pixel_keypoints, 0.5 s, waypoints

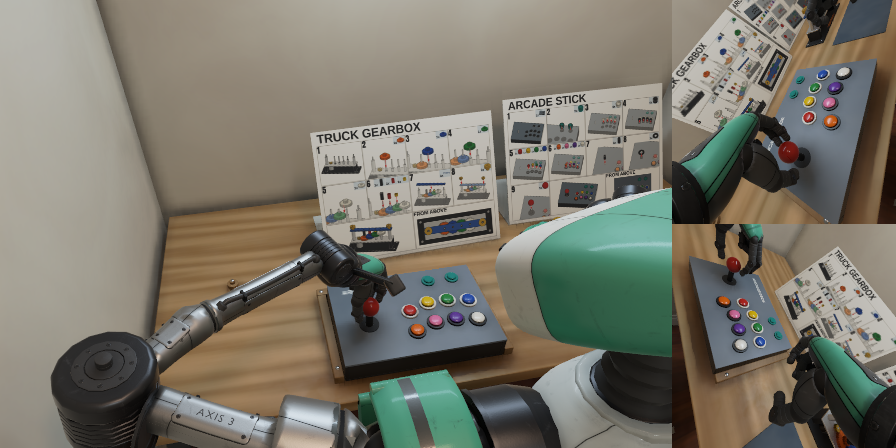R 357 98 919, 2 77 63, -78 -39 50, 29, tips 16 17 107, 16 77 107, 6 44 75, -10 40 66, -21 39 60. L 57 147 903, 2 78 62, -50 54 -67, 43, tips 15 -17 125, 24 -76 125, 6 -76 125, -10 -40 66, -22 -39 59. Base. Camera 789, -2 -78 -63

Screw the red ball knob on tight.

R707503500702586502679570499t499500500i500500500m499500500r500500500l500500500 L531546498536639495525602501t500500500i500500500m500499500r500500501l500500500 B500500500
